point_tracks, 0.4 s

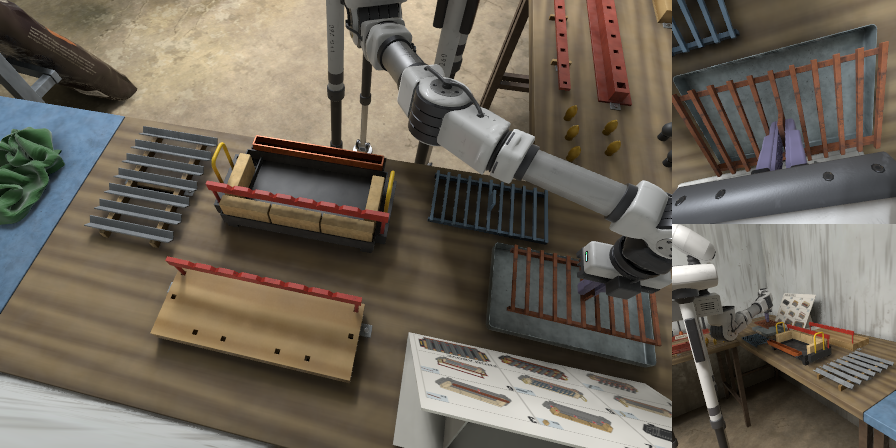R 448 114 698, 3 48 88, 97 21 -15, 6. Base. Camera 770, -3 -48 -88
0: (630.1, 260.2, 0.593)
1: (580.1, 285.6, 0.700)
2: (595.6, 289.0, 0.696)
base: (0.000, 0.000, 0.000)

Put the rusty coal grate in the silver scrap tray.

0: (615.9, 267.4, 0.621)
1: (571.0, 291.1, 0.728)
2: (582.4, 293.6, 0.725)
